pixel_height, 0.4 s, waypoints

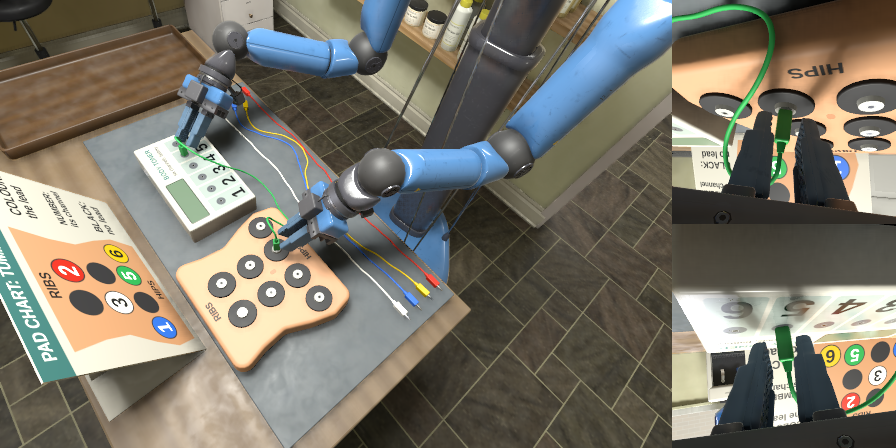R -248 595 571, -38 62 -68, 87 1 -49, 21. L -16 596 341, -64 76 -15, 21 -2 -98, 21. Base. Camera 686, 11 84 53, 99 -12 0

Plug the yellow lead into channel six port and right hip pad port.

R192115132533489505500 L306227132478517474500 B500500500
